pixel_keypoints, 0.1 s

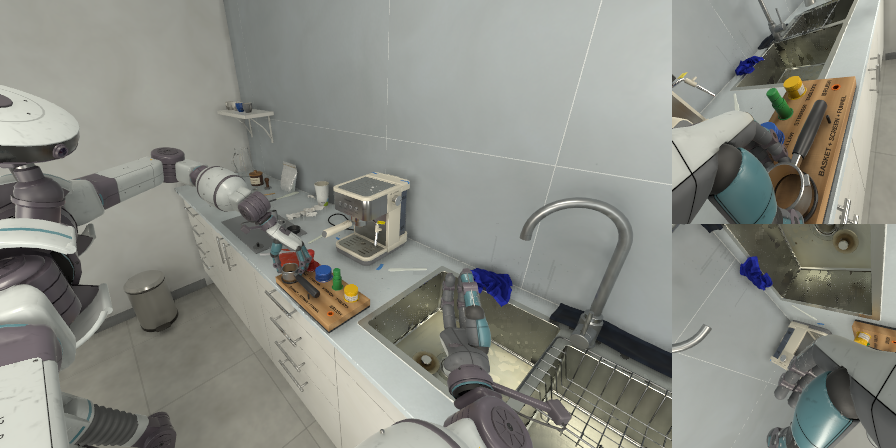R 239 110 578, 6 -95 31, 7 31 95, 36, tips 21 30 153, 34 86 155, 9 86 155. L -164 160 1084, -1 92 40, -100 -5 8, 53, tips 22 -22 153, 35 -96 155, 9 -96 153. Base. Camera 696, -5 -89 -45

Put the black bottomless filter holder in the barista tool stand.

R628686500t500500500m500500500 L452522505445566503461568504t503466491i497522495m500512497 B500500500
